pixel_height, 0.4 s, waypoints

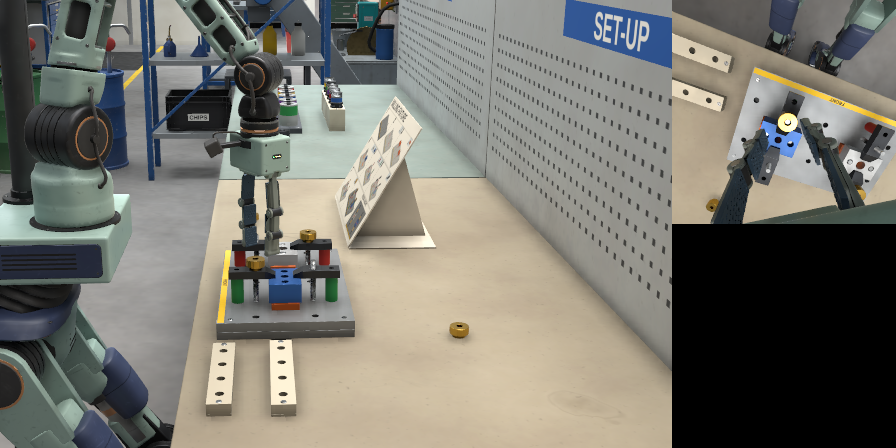R -124 483 1497, 0 100 0, -64 0 77, 53. Base. Camera 630, 0 29 96, 100 -1 0

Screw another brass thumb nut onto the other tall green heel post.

R341243148500446500500 B500500500
